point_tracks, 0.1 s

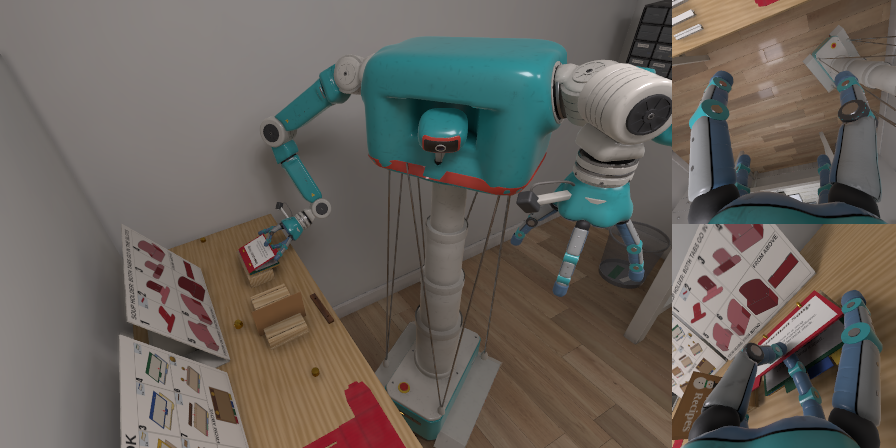R -226 70 1249, -81 58 -13, 37 66 65, 0, tips 0 -5 122, 79 0 121, 0 5 123, -81 0 119. L 329 43 524, 11 80 59, -80 -29 53, 126, tips 0 73 123, 73 0 123, 0 -73 123, -73 0 123. Base. Camera 851, -11 -80 -59
0: (296.5, 223.2, 1.264)
1: (265.4, 242.1, 1.243)
2: (268.4, 245.8, 1.256)
3: (0.000, -0.005, 0.122)
4: (0.079, 0.000, 0.121)
5: (0.000, 0.005, 0.123)
6: (-0.081, 0.000, 0.119)
10: (597.9, 179.2, 0.453)
11: (516.1, 237.8, 0.562)
12: (635.4, 272.4, 0.485)
13: (0.000, 0.073, 0.123)
14: (0.073, 0.000, 0.123)
15: (0.000, -0.073, 0.123)
16: (-0.073, 0.000, 0.123)
base: (0.000, 0.000, 0.000)

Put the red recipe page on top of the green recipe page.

0: (296.5, 223.1, 1.264)
1: (265.4, 242.0, 1.243)
2: (268.4, 245.8, 1.256)
3: (0.000, -0.007, 0.122)
5: (0.000, 0.008, 0.122)
6: (-0.081, 0.000, 0.120)
10: (597.8, 179.1, 0.453)
11: (516.0, 237.8, 0.562)
12: (635.3, 272.4, 0.485)
